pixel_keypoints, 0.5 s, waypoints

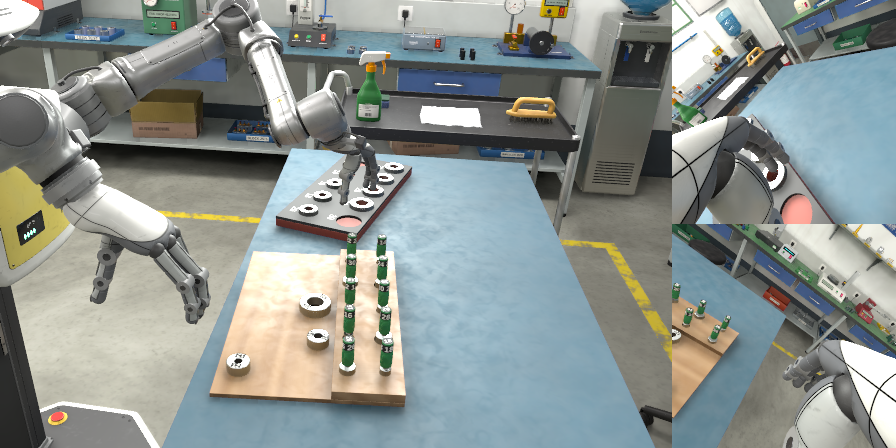R -222 86 761, -4 89 46, 99 10 -12, 104, tips 9 -10 133, 25 112 135, 7 113 135, -11 113 131. L 48 -72 1387, 0 88 48, -56 40 -72, 78, tips 11 -4 134, 26 -98 136, 7 -98 135, -11 -43 71. Base. Camera 694, 3 -89 -46

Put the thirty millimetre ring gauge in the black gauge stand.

R304471499265597499364616500 L496434365485539362504499381t500500500i500500500m500500500r500499499 B500500500
